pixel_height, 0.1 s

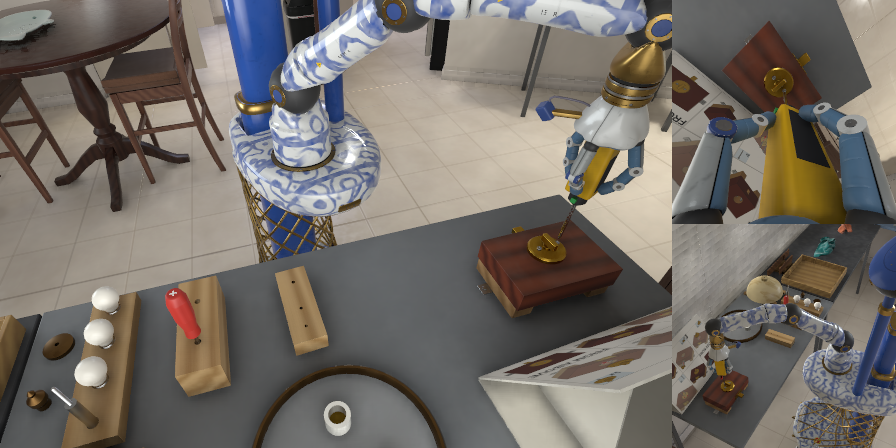R 380 414 524, 1 100 4, 81 -4 59, 35, tips 0 -18 145, 26 13 146, -25 15 145. Base. Camera 649, -4 68 74, 100 5 0

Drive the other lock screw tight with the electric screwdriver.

R582183232500500500485t501525485i463481477m537483476 B500500500
